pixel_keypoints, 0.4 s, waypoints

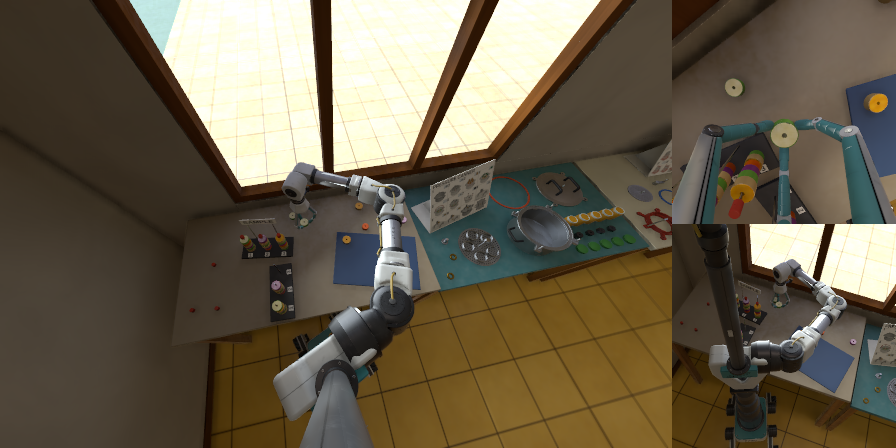R -157 -8 1107, 0 47 88, 63 69 -37, 36, tips 0 -24 199, 21 12 199, -21 12 199. Base. Camera 1093, 0 -48 -88

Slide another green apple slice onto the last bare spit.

R443508381446521391452532394t500510497i487492496m513491496 B500500500
